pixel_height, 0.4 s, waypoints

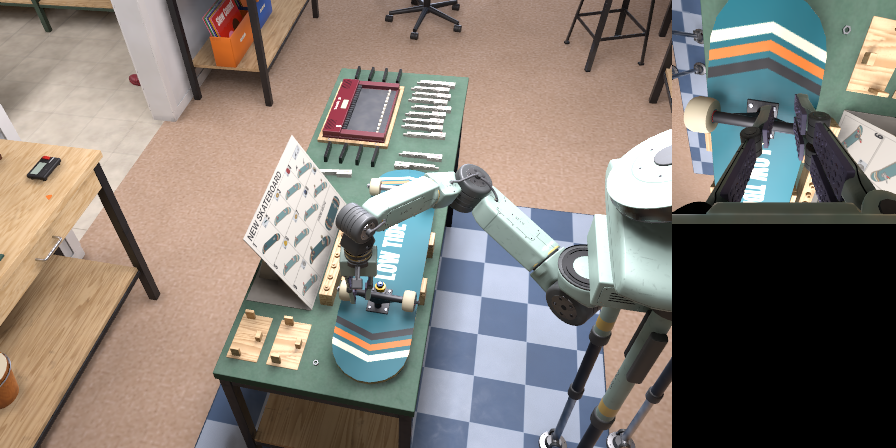R -20 1169 880, -1 100 0, -100 -1 8, 22. Base. Camera 1346, -5 72 69, 100 7 0

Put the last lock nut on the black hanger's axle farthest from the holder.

R359292177 B485572500
